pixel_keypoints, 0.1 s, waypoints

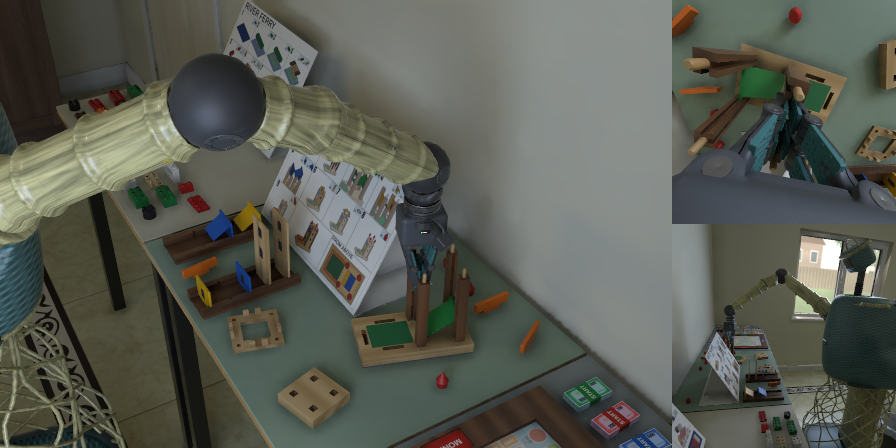R 150 92 1548, 2 81 59, -99 11 -13, 4. Base. Camera 1140, -2 -81 -58

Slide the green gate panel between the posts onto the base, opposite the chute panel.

R582528520584604518574605518 B500500500
